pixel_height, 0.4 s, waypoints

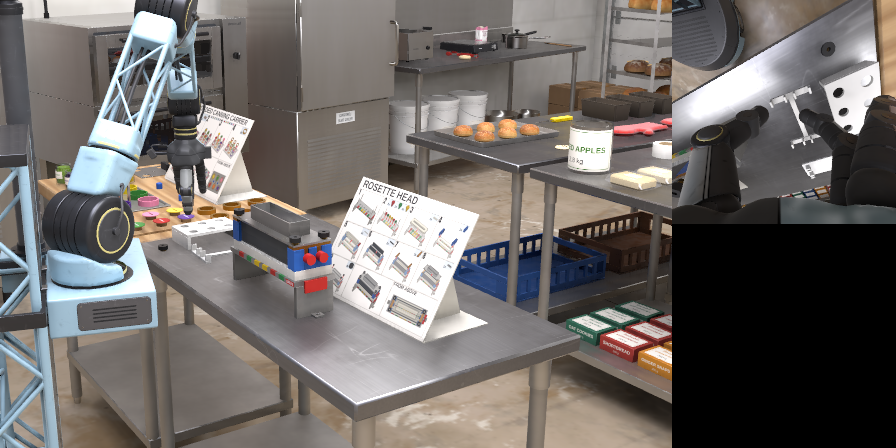R -394 679 2460, 0 100 -1, -7 1 100, 41, tips 0 -33 176, 30 116 164, 0 31 178, -30 118 163. Base. Camera 841, 0 29 96, 100 0 0

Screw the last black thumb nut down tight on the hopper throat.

R163227065501457500501t500500500i500508493m500500500r500506494
